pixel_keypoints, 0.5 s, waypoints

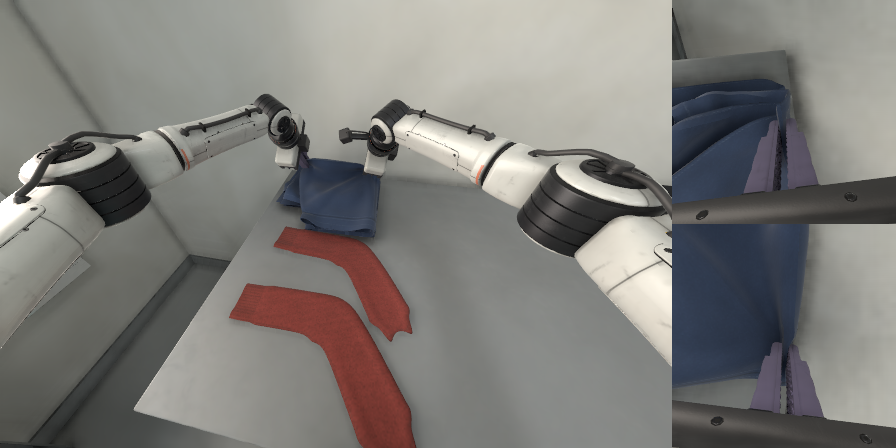R 98 -170 683, -3 9 100, 20 -98 9, 7. L -97 -195 710, 13 10 99, 14 -99 8, 7. Base. Head 6 43. Camera 440, 0 -73 -68

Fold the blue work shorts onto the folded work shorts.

R539397557530426547532410548 L461387555471406545471414547 B500500500 E501500
